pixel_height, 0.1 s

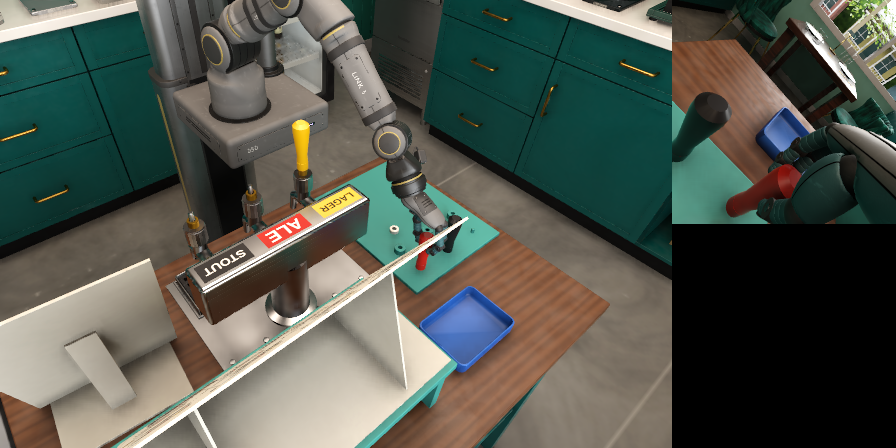R 188 659 612, 1 100 -2, 64 -2 -77, 20, tips 12 22 104, 21 55 105, 5 55 105. Base. Camera 747, 1 71 71, 100 -2 0

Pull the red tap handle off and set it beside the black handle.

R425244083500500500485t502517495i498491497m500492497 B500500500
